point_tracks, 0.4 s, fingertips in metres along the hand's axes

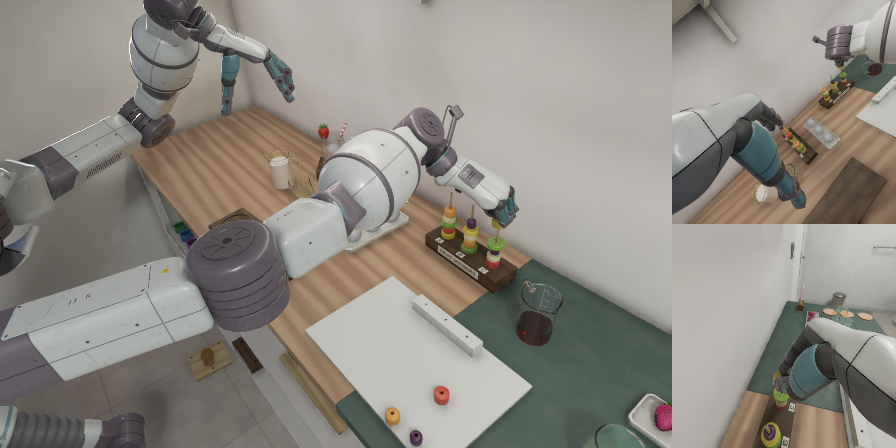R 339 -19 919, 50 51 70, 54 45 -71, 0, tips 23 43 153, 24 71 155, 9 54 89. L -175 -275 990, 11 79 60, -94 28 -19, 119, tips 21 14 152, 30 -130 154, 6 -130 154. Base. Camera 756, -11 -79 -60
0: (483.2, 180.8, 0.835)
1: (494.8, 211.8, 0.927)
2: (502.5, 216.1, 0.912)
3 thumb: (0.023, 0.043, 0.153)
4 index: (0.024, 0.071, 0.155)
5 middle: (0.009, 0.054, 0.089)
10: (244.1, 44.3, 0.918)
11: (225.7, 106.9, 0.976)
12: (286.5, 93.1, 1.003)
13 thumb: (0.021, 0.014, 0.152)
14 index: (0.030, -0.130, 0.154)
15 middle: (0.006, -0.130, 0.154)
base: (0.000, 0.000, 0.000)

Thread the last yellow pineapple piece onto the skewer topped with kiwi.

0: (481.3, 191.8, 0.851)
1: (492.6, 221.4, 0.942)
2: (500.1, 225.7, 0.928)
3 thumb: (0.022, 0.049, 0.151)
4 index: (0.025, 0.065, 0.153)
5 middle: (0.009, 0.054, 0.082)
10: (244.7, 44.4, 0.918)
11: (226.3, 107.0, 0.977)
12: (287.1, 93.2, 1.004)
